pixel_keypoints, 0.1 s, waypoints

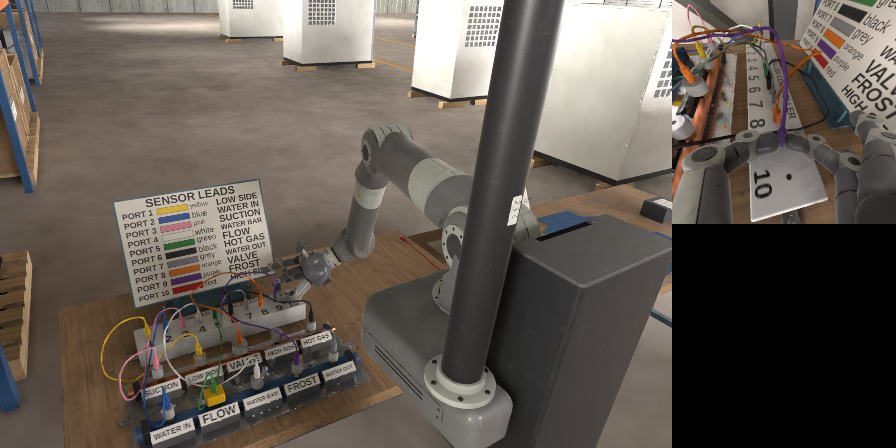R -173 200 1392, -84 54 4, -24 -44 86, 6, tips 0 -18 158, 30 95 176, 0 11 161, -30 93 177. Base. Camera 898, 3 -89 -45

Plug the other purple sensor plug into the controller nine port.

R474571502440607505439601500t500509494i500499500m500486491r500500500 B500500500
